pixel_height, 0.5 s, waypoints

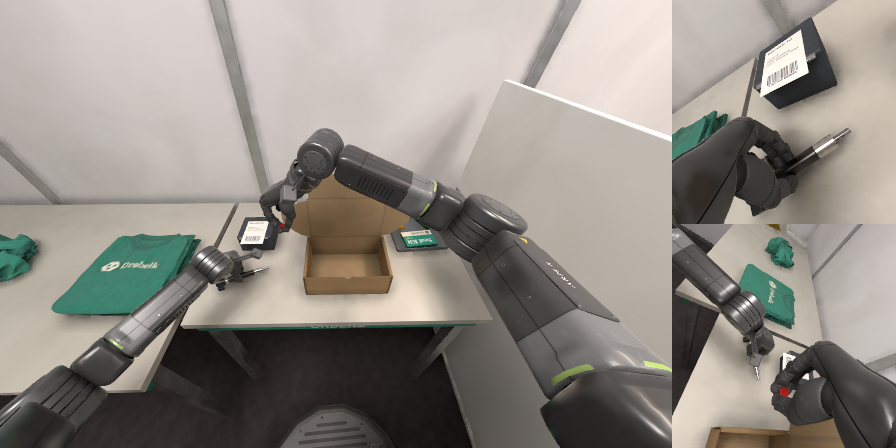R -128 374 395, 1 100 0, -95 1 31, 0, tips 16 39 124, 24 51 125, 7 57 125, -10 43 56, -22 42 51. L -318 628 428, 0 100 0, 38 0 -93, 13, tips 15 -32 124, 23 -60 125, 6 -59 125, -10 -40 62, -21 -39 56. Base. Camera 644, 0 68 73, 100 0 0

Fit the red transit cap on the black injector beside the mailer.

R282226270500500500499t499512496i499497499m499491496r500500500l501500500 L237270041506500492488t502477491i498512496m499513494r500499496l500499497
